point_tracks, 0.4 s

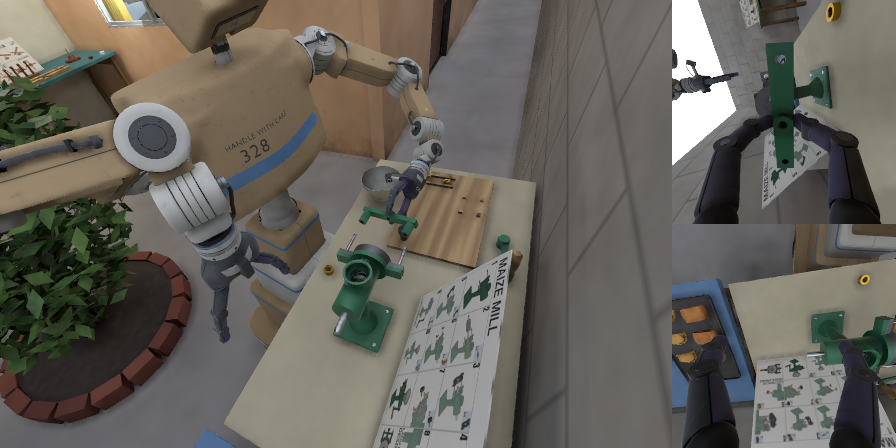R -137 129 539, 14 68 72, 58 -65 50, 126, tips 0 -74 146, 0 74 147. L 144 -23 820, -52 77 -37, 36 60 72, 17, tips 0 16 145, 0 -17 146. Base. Camera 754, -14 -68 -72
0: (228.1, 255.9, 0.453)
1: (223.1, 333.4, 0.503)
2: (283.2, 267.6, 0.576)
3: (0.000, -0.074, 0.146)
4: (0.000, 0.074, 0.147)
10: (410.3, 181.2, 0.865)
11: (391.9, 218.6, 0.833)
12: (388.5, 209.8, 0.807)
13: (0.000, 0.016, 0.145)
14: (0.000, -0.017, 0.146)
base: (0.000, 0.000, 0.000)

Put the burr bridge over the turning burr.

0: (228.0, 256.0, 0.453)
1: (223.0, 333.6, 0.503)
2: (283.2, 267.8, 0.576)
10: (403.4, 189.6, 0.871)
11: (389.3, 222.5, 0.810)
12: (389.1, 216.5, 0.794)
13: (0.000, -0.008, 0.133)
14: (0.000, 0.017, 0.127)
